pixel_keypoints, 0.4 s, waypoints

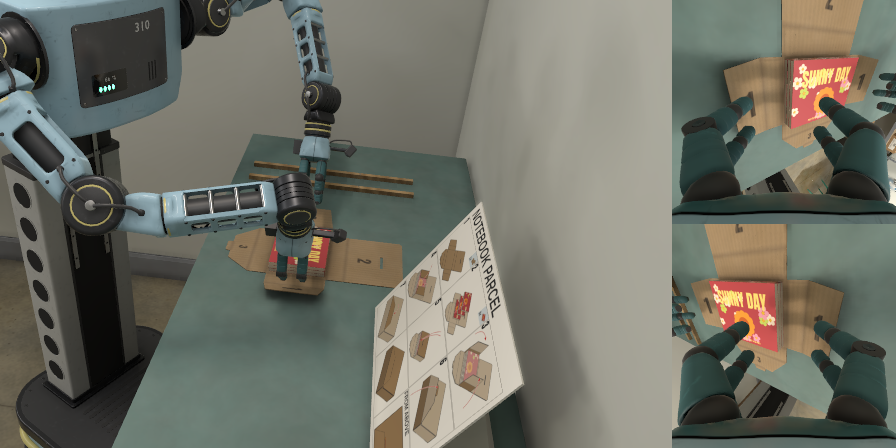R -77 64 1235, -4 47 88, -11 88 -47, 66, tips 19 -44 131, 19 39 131, -19 40 131, -19 -44 131. L -58 -61 1434, -12 99 5, -2 4 -100, 68, tips 19 44 131, 19 -40 131, -19 -42 131, -19 43 131. Base. Camera 801, 9 -84 -54

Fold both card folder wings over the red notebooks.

R445526488451535490444600488t500500500i500504500m500503500r500500500 L486382520480459518482460521t500500500i500498500m500499500r500500500 B500500500
